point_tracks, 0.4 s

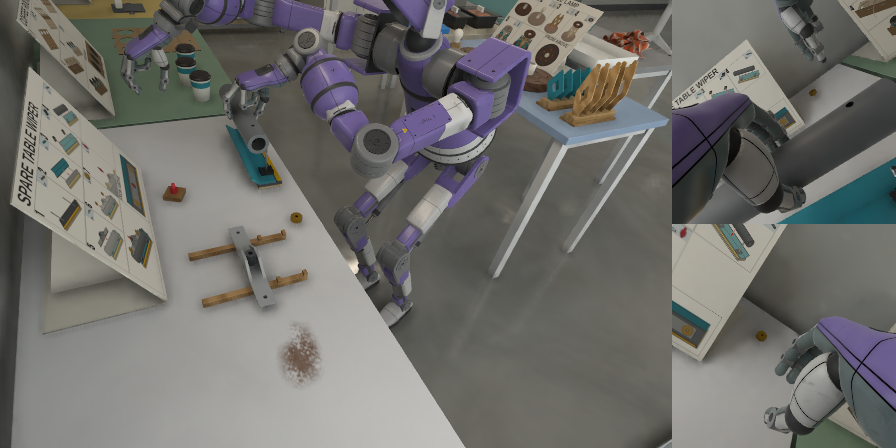R -444 -327 1031, -11 74 66, -91 19 -37, 37, tips 15 21 124, 24 73 125, 6 72 125, -10 40 66. L -224 -264 1043, -38 77 51, 83 4 55, 45, tips 16 -17 124, 24 -77 125, 6 -77 125, -11 -44 55. Base. Camera 1428, 11 -74 -66
0: (139.5, 33.7, 0.952)
1: (161.4, 84.9, 1.042)
2: (136.0, 86.6, 1.021)
3: (0.015, 0.021, 0.124)
4: (0.024, 0.073, 0.125)
5: (0.006, 0.072, 0.125)
6: (-0.010, 0.040, 0.066)
10: (256.2, 65.5, 0.981)
11: (254.6, 115.6, 1.061)
12: (228.9, 110.7, 1.025)
13: (0.016, -0.017, 0.124)
14: (0.024, -0.077, 0.125)
15: (0.006, -0.077, 0.125)
16: (-0.011, -0.044, 0.055)
base: (0.000, 0.000, 0.000)

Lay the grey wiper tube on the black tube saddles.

0: (139.6, 33.8, 0.953)
1: (161.4, 85.0, 1.042)
2: (136.1, 86.7, 1.021)
6: (-0.010, 0.040, 0.065)
10: (263.5, 67.4, 0.990)
11: (258.2, 116.2, 1.065)
12: (238.7, 112.3, 1.038)
13: (0.017, -0.039, 0.119)
14: (0.023, -0.066, 0.124)
15: (0.006, -0.067, 0.123)
